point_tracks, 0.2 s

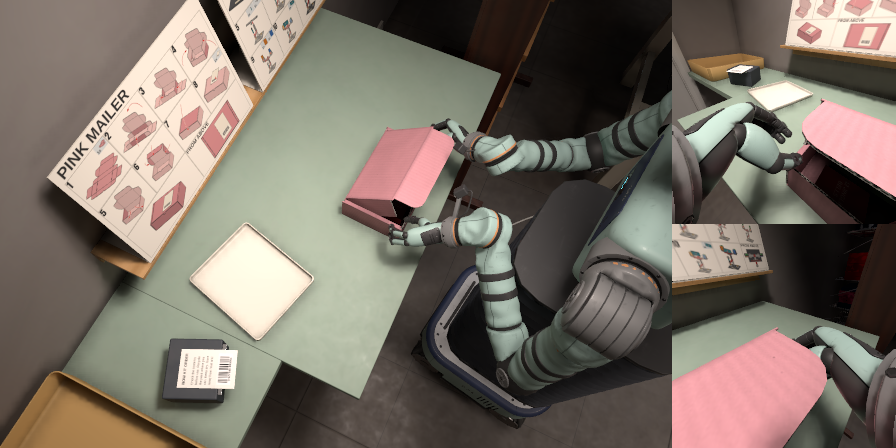R 216 -196 1265, -73 23 65, 6 -92 40, 0, tips 14 35 103, 19 48 105, 4 46 103. L 142 1 1173, -40 -27 88, 84 -50 22, 26, tips 13 -20 104, 18 -58 105, 3 -59 105. Base. Camera 1178, 1 -40 -92
0: (471.4, 122.4, 1.188)
1: (426.2, 143.9, 1.261)
2: (426.1, 136.7, 1.269)
3: (0.014, 0.035, 0.103)
4: (0.019, 0.048, 0.105)
5: (0.004, 0.046, 0.103)
10: (429.9, 240.0, 1.068)
11: (408.2, 218.4, 1.178)
12: (391.3, 228.7, 1.168)
13: (0.013, -0.020, 0.104)
14: (0.018, -0.058, 0.105)
15: (0.003, -0.059, 0.105)
base: (0.000, 0.000, 0.000)

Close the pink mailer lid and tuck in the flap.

0: (470.7, 122.7, 1.188)
1: (425.8, 144.6, 1.262)
2: (425.7, 137.3, 1.270)
3: (0.012, 0.056, 0.092)
4: (0.016, 0.028, 0.095)
5: (0.004, 0.044, 0.103)
10: (427.6, 248.4, 1.045)
11: (408.0, 225.5, 1.158)
12: (388.3, 236.7, 1.146)
13: (0.013, -0.017, 0.104)
14: (0.018, -0.062, 0.105)
15: (0.004, -0.062, 0.105)
